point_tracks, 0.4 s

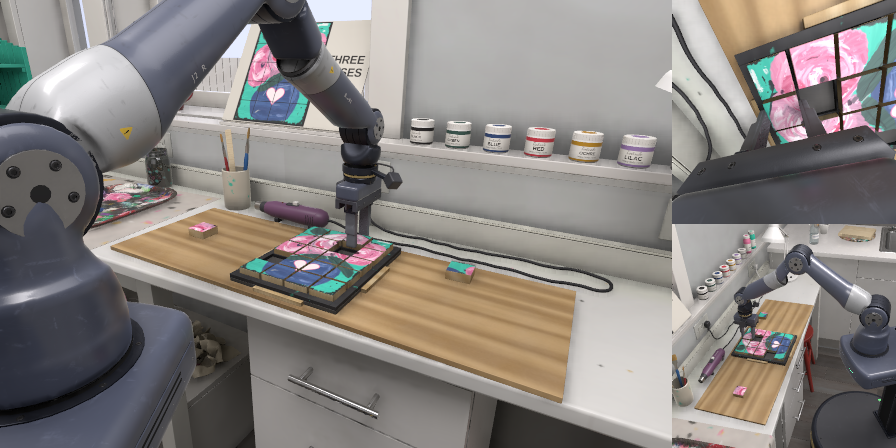R 45 26 895, -1 93 36, -50 30 -81, 44. Base. Camera 381, 1 -94 -35
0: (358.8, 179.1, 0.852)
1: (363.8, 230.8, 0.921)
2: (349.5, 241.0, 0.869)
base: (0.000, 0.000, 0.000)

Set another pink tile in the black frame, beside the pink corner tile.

0: (358.6, 181.0, 0.853)
1: (362.6, 233.2, 0.918)
2: (350.5, 241.9, 0.875)
